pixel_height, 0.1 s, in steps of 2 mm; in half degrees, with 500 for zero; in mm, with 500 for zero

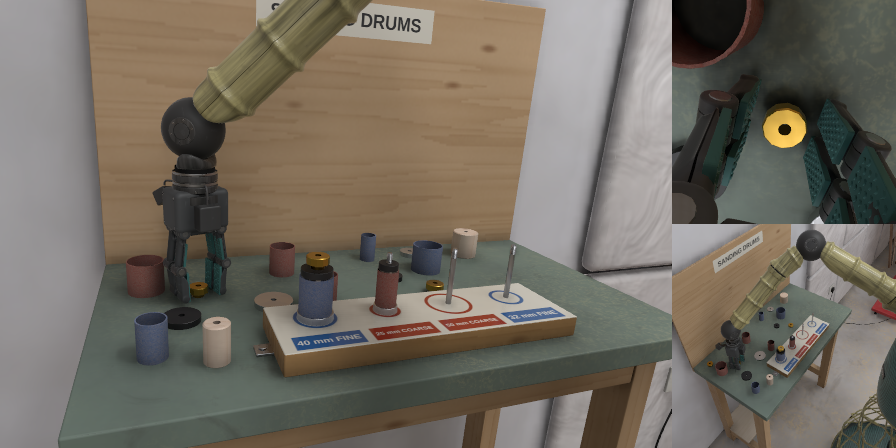R -194 298 695, 0 100 0, 77 0 64, 44. Camera 1180, 1 27 96, 100 -5 0

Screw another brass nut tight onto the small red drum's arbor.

R197282441500500500472
